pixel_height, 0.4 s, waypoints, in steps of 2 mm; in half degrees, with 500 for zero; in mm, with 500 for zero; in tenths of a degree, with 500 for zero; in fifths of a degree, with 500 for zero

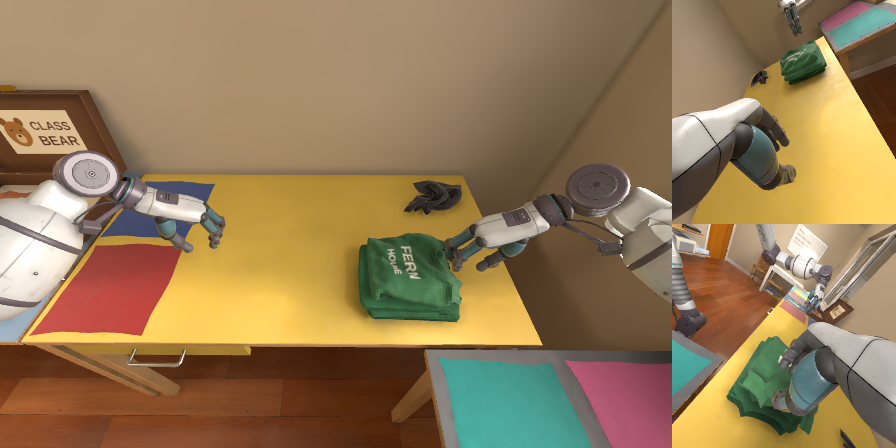R 300 525 354, -19 98 1, -98 -19 0, 41, tips 22 27 153, 30 88 155, 6 89 154. L -329 535 420, 0 100 0, -94 0 -34, 36, tips 22 -30 153, 30 -86 155, 6 -86 154. Base. Head 0 48. Camera 1423, 0 74 67, 100 0 0

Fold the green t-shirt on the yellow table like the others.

R471246455500500508501t500500500i500500500m500500500 L199242444t500500500i500500500m500500500 B500500500 E501500
